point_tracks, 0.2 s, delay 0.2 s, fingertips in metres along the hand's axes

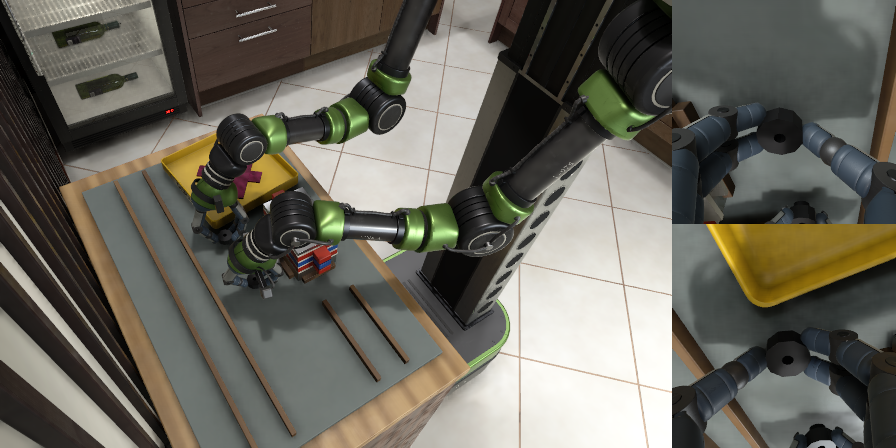R -241 23 1083, 0 72 69, 92 -28 28, 22, tips 0 -19 144, 12 20 146, -12 20 146. L -167 113 1021, -13 46 88, -94 22 -25, 23, tips 0 19 144, 12 -21 146, -12 -20 146. Base. Camera 1783, 6 -60 -80
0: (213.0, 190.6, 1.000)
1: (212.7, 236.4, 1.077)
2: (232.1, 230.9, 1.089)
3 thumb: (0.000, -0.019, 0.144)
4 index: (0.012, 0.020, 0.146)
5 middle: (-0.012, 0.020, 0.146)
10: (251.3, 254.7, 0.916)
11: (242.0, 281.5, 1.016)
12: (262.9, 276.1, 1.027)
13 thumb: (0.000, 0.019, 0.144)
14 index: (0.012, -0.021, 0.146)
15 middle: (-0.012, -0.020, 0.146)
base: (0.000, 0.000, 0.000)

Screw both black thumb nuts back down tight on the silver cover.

0: (207.6, 157.2, 0.927)
1: (211.5, 207.9, 1.006)
2: (225.0, 204.3, 1.013)
3 thumb: (0.000, -0.006, 0.139)
4 index: (0.012, 0.009, 0.142)
5 middle: (-0.012, 0.009, 0.142)
10: (250.8, 230.1, 0.834)
11: (245.1, 261.0, 0.937)
12: (260.1, 257.2, 0.944)
13 thumb: (0.000, 0.007, 0.139)
14 index: (0.012, -0.008, 0.142)
15 middle: (-0.012, -0.009, 0.142)
